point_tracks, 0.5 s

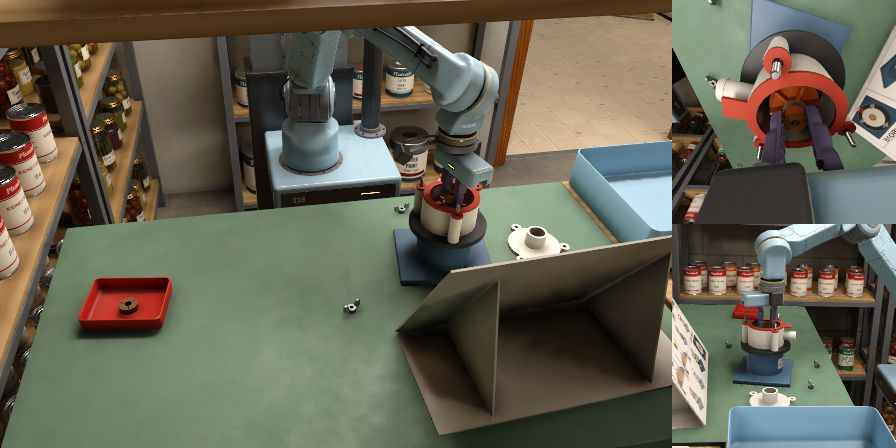R 193 -57 1026, -2 80 61, 45 55 -71, 22. Base. Camera 721, 1 -79 -61
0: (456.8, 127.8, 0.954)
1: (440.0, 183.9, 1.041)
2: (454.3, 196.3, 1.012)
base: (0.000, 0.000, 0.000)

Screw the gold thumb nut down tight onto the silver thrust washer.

0: (463.1, 127.8, 0.954)
1: (455.3, 187.5, 1.033)
2: (450.6, 192.9, 1.020)
base: (0.000, 0.000, -0.001)
